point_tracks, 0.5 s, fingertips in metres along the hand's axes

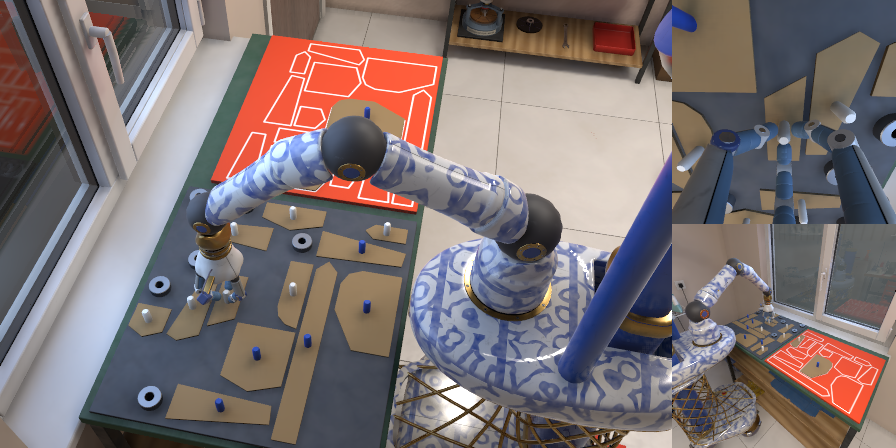R -222 138 1410, 0 62 78, -76 -51 41, 19, tips 0 -17 146, 16 9 146, -15 9 146. Base. Camera 1233, 0 -62 -78
0: (217.1, 256.6, 1.317)
1: (231.8, 296.7, 1.402)
2: (218.6, 286.1, 1.418)
3 thumb: (0.000, -0.017, 0.146)
4 index: (0.016, 0.009, 0.146)
5 middle: (-0.015, 0.009, 0.146)
base: (0.000, 0.000, 0.000)

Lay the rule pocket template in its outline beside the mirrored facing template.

0: (217.4, 257.6, 1.319)
1: (228.7, 295.0, 1.409)
2: (221.9, 289.6, 1.417)
3 thumb: (0.000, -0.012, 0.145)
4 index: (0.010, 0.006, 0.145)
5 middle: (-0.009, 0.005, 0.145)
